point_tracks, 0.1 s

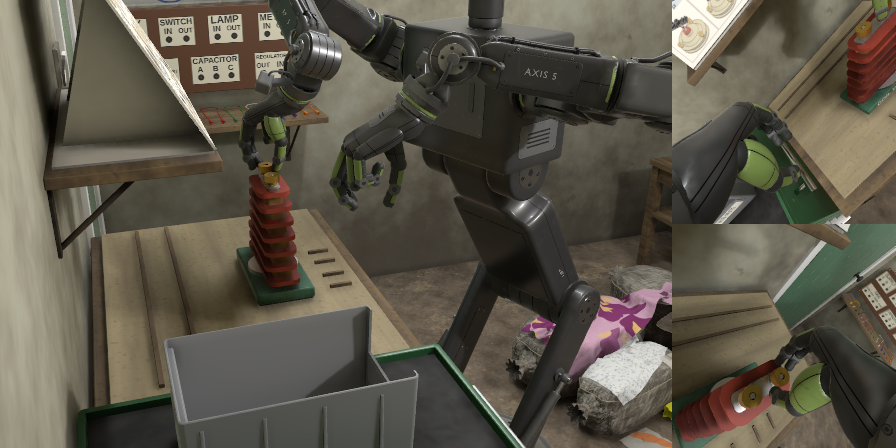R -122 -104 1278, 0 92 40, -79 -25 56, 29, tips 14 26 124, 24 70 126, 6 70 125, -10 42 56, -22 41 51. L 48 -36 1032, 1 92 40, 100 -3 3, 35, tips 15 -22 125, 24 -72 125, 6 -72 125, -10 -40 66, -21 -39 60. Base. Camera 630, -1 -92 -40
0: (261.9, 94.3, 1.230)
1: (275.2, 165.7, 1.264)
2: (254.2, 159.9, 1.292)
3: (0.014, 0.026, 0.124)
4: (0.024, 0.070, 0.126)
5: (0.006, 0.070, 0.125)
6: (-0.010, 0.042, 0.056)
7: (-0.022, 0.041, 0.051)
10: (370.1, 113.3, 0.984)
11: (389.2, 196.7, 1.033)
12: (350.1, 197.7, 1.031)
13: (0.015, -0.022, 0.125)
14: (0.024, -0.072, 0.125)
15: (0.006, -0.072, 0.125)
16: (-0.010, -0.040, 0.066)
17: (-0.021, -0.039, 0.060)
base: (0.000, 0.000, 0.000)

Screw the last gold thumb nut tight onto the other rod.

0: (260.9, 94.2, 1.231)
1: (277.9, 163.5, 1.274)
2: (250.1, 161.5, 1.284)
3: (0.015, 0.024, 0.124)
4: (0.024, 0.070, 0.125)
6: (-0.010, 0.040, 0.061)
7: (-0.021, 0.039, 0.056)
10: (369.9, 113.3, 0.984)
11: (389.0, 196.7, 1.033)
12: (349.9, 197.7, 1.031)
14: (0.024, -0.071, 0.125)
16: (-0.010, -0.041, 0.065)
17: (-0.022, -0.040, 0.059)
